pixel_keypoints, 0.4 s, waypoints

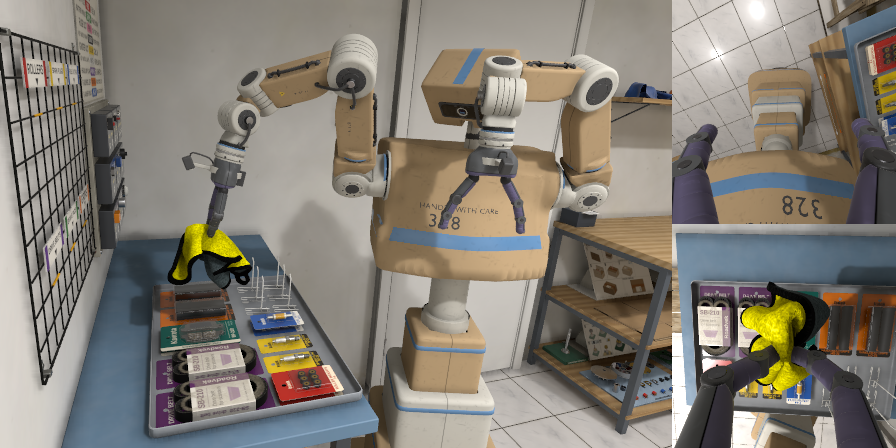R -260 11 955, -28 95 14, -35 -23 91, 4, tips 0 -10 145, 0 11 146. L 279 1 876, -6 96 28, -100 -6 -3, 126, tips 0 75 146, 0 -74 147. Base. Camera 566, 7 -96 -28

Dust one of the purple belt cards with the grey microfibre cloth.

R389423500376507504375504498t500525486i500464477 L654406500606496500682503500 B500500500
